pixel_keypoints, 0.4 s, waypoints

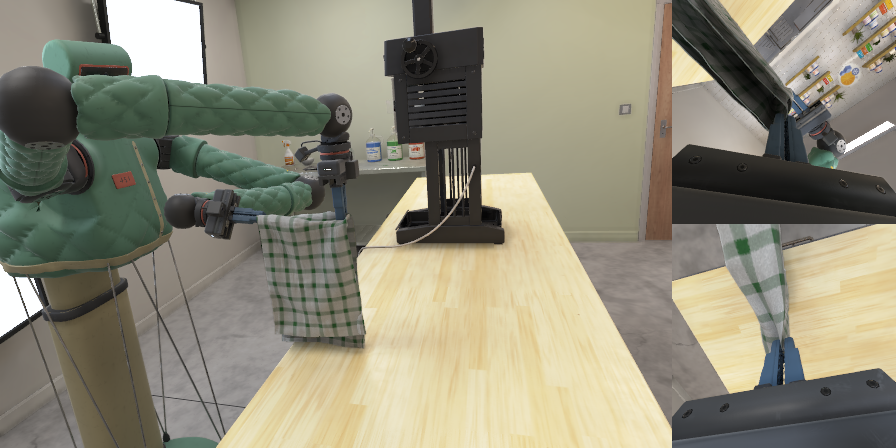R 12 -22 974, 11 96 26, 30 -28 91, 4. L -178 -16 1040, 95 7 -29, 17 -94 30, 3. Camera 1499, -10 -96 -26

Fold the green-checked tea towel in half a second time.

R499401500504484503506481497 L378483500424483499422493501
